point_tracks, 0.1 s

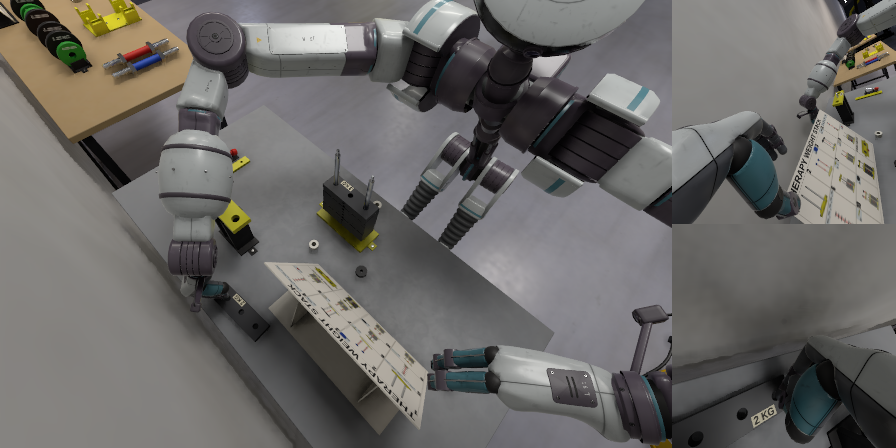R -314 194 858, 41 41 81, -91 14 39, 0, tips 30 54 100, 26 57 153, 8 54 93. L 192 222 451, -33 43 84, 94 26 23, 66, tips 22 -15 153, 30 -101 154, 5 -102 155. Base. Camera 881, 3 -50 -87
0: (188.5, 281.5, 0.760)
1: (225.5, 292.4, 0.854)
2: (220.0, 292.8, 0.862)
3: (0.030, 0.054, 0.100)
4: (0.026, 0.057, 0.153)
5: (0.008, 0.054, 0.093)
10: (538.0, 372.7, 0.350)
11: (489.7, 378.9, 0.461)
12: (440.4, 370.2, 0.441)
13: (0.022, -0.015, 0.153)
14: (0.030, -0.101, 0.154)
15: (0.005, -0.102, 0.155)
base: (0.000, 0.000, 0.000)

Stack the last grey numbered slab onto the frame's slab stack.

0: (181.4, 271.5, 0.778)
1: (218.4, 283.1, 0.872)
2: (213.0, 283.5, 0.880)
3: (0.031, 0.055, 0.100)
4: (0.023, 0.071, 0.157)
10: (536.6, 372.5, 0.350)
11: (488.8, 378.8, 0.461)
12: (439.4, 370.1, 0.441)
13: (0.022, -0.014, 0.154)
14: (0.030, -0.101, 0.155)
15: (0.005, -0.101, 0.154)
